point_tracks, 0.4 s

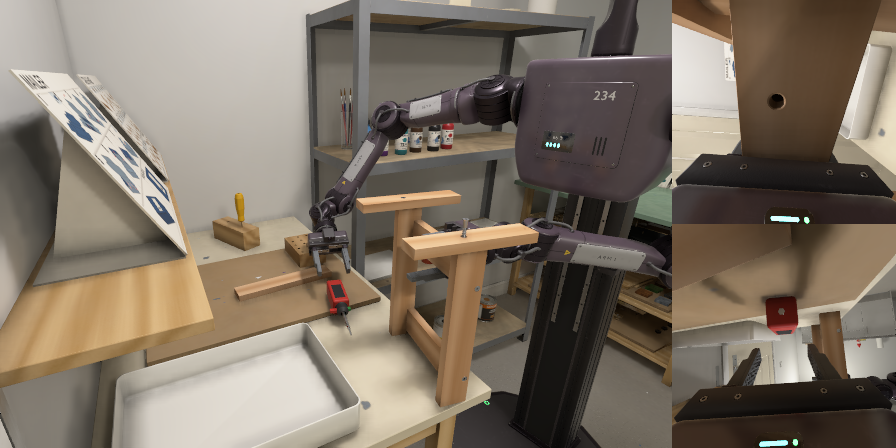R -6 121 1018, 18 70 -69, 98 -7 17, 66. L 147 66 704, -94 14 -30, 2 93 36, 59. Base. Camera 574, -1 -93 -36
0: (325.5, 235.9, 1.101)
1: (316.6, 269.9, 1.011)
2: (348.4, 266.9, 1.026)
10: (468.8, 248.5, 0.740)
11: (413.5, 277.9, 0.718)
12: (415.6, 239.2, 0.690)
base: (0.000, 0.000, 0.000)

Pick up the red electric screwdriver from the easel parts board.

0: (326.6, 246.2, 1.094)
1: (317.8, 281.5, 1.004)
2: (349.7, 278.2, 1.019)
10: (467.2, 251.8, 0.747)
11: (412.8, 278.9, 0.722)
12: (414.3, 245.1, 0.698)
